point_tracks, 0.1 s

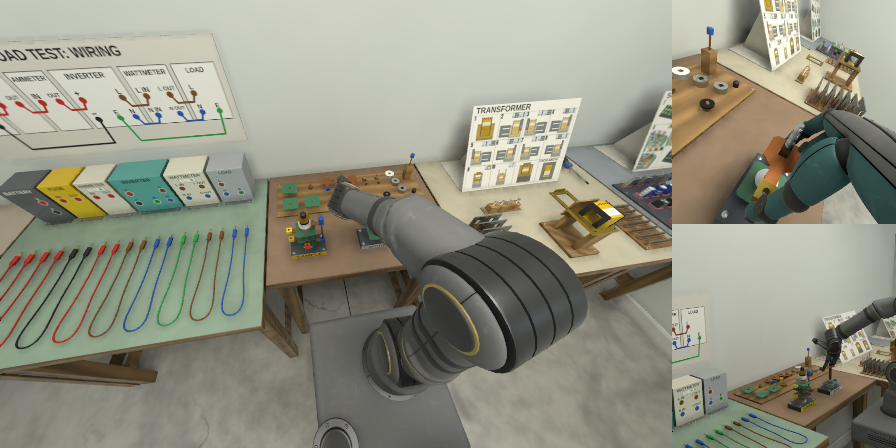R 112 -22 653, -6 26 96, 99 -11 10, 46, tips 12 -1 105, 13 78 106, 5 37 53. Base. Head -10 52. Camera 613, 0 -62 -79
0: (384.7, 200.7, 0.537)
1: (362.2, 216.8, 0.650)
2: (384.3, 214.3, 0.656)
3: (0.012, -0.001, 0.105)
4: (0.013, 0.078, 0.106)
5: (0.005, 0.037, 0.053)
base: (0.000, 0.000, 0.000)
head: (-0.173, 0.909)

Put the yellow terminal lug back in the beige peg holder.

0: (386.3, 194.8, 0.522)
1: (365.7, 212.0, 0.635)
2: (383.1, 210.1, 0.640)
3: (0.013, 0.011, 0.106)
4: (0.013, 0.066, 0.107)
